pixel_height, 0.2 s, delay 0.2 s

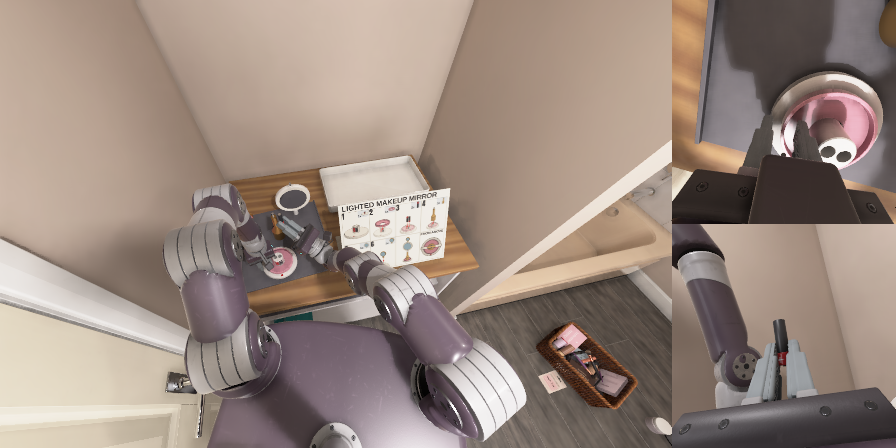R -174 663 478, -75 -57 34, 41 0 91, 13. L -273 887 435, 0 100 1, 89 -1 45, 26. Base. Camera 930, 0 81 58, 100 0 0

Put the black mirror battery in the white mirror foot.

R282221268500500500487 L260257098499498500503 B500500500
